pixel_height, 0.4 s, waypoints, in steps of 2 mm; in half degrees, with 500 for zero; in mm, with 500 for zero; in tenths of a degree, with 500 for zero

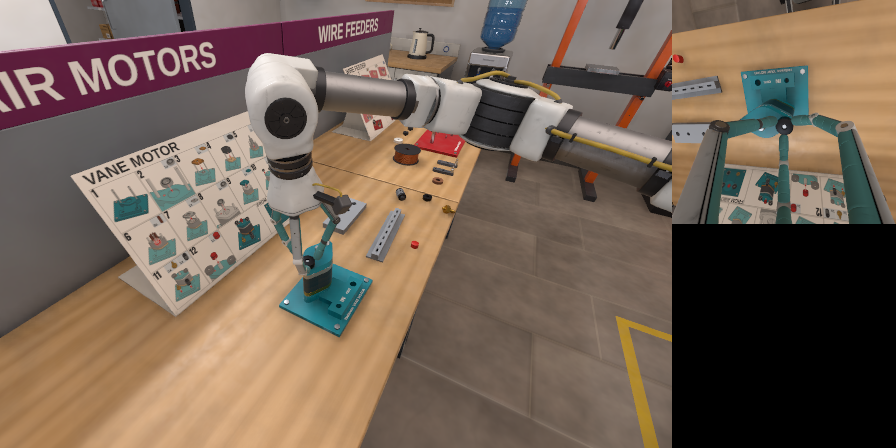R -39 403 418, 8 99 14, -88 13 -45, 25, tips 0 -19 200, 17 9 199, -16 9 199. Base. Camera 1377, 2 61 79, 100 -4 0

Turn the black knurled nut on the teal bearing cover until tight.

R306256489492396486506t500496500i503501500m497502500 B500500500
